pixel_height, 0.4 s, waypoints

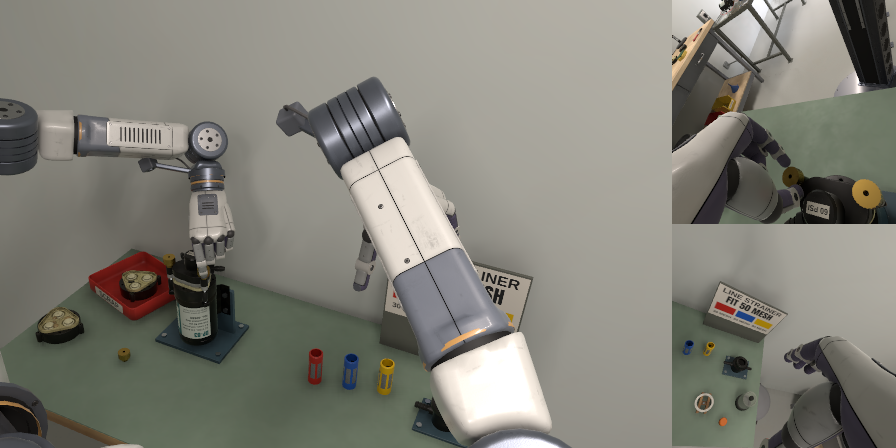R 91 401 592, 0 100 0, 67 0 74, 96, tips 15 -12 123, 21 106 124, 4 106 125, -13 107 122, -28 104 102. L -203 663 927, -1 100 0, -22 0 98, 12, tips 16 -27 124, 16 -65 125, 7 -45 63, -10 -43 56, -22 -42 51. Camera 875, 3 52 86, 100 -6 0

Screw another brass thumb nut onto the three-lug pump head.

R393259474 L202264215500393500499t500499500i500499500m500501505r500502504l500502503
